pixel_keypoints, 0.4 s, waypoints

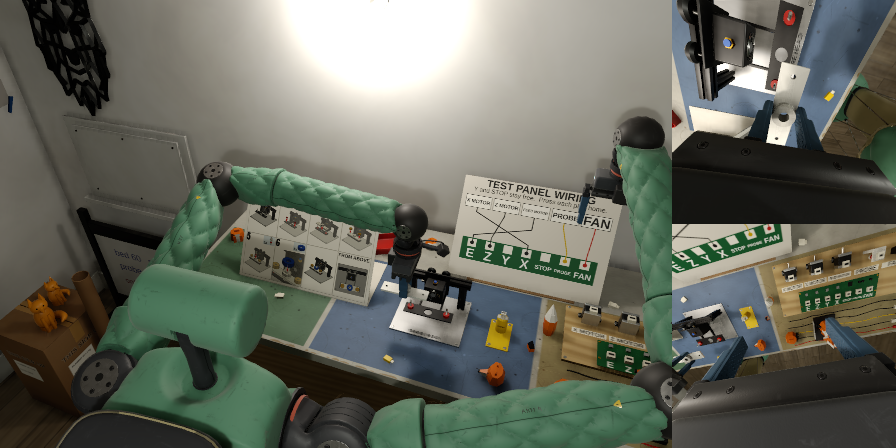R 610 -3 1153, 5 80 59, 92 20 -34, 110. L 178 164 1326, 4 80 59, -37 56 -74, 31. Base. Camera 1078, -5 -80 -60

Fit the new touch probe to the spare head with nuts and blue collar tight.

R786428500 L594553507589614510594597504 B500500500
